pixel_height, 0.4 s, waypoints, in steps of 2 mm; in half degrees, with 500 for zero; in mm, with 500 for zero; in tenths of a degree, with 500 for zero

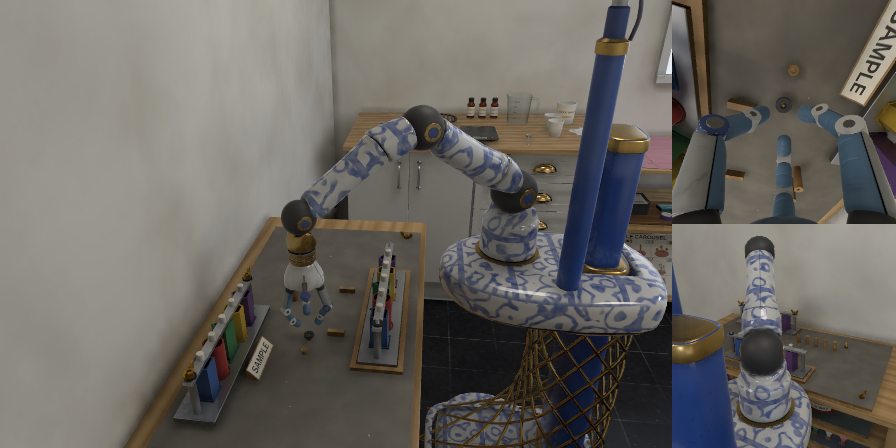R -93 727 984, 1 100 0, -91 1 42, 36, tips 0 -26 147, 22 13 147, -22 13 147. Base. Camera 1681, -2 45 89, 100 4 0

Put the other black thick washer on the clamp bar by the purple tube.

R308332455500501501501t500500500i500500500m500499500 B500500500
